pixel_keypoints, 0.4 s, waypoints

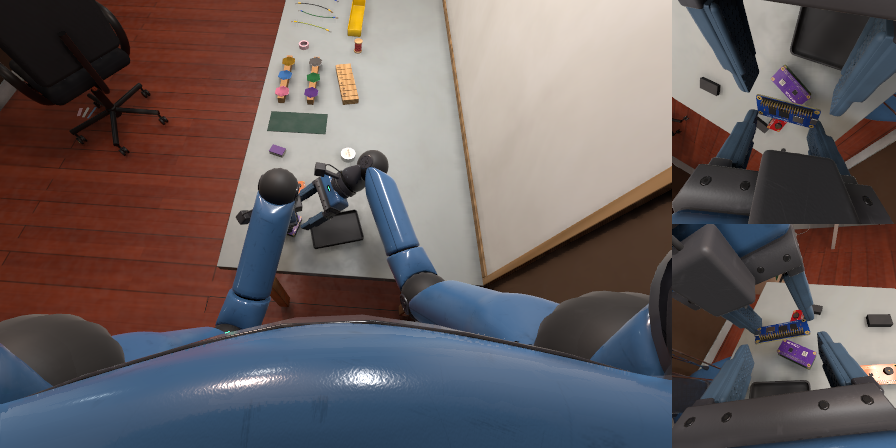R -88 -32 790, -78 47 41, -30 -86 42, 77. L -140 -17 783, -13 24 96, 26 94 -20, 62. Camera 1585, 0 -43 -90

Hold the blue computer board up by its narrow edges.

R496450508466508508457462506 L445469500449508502443471499
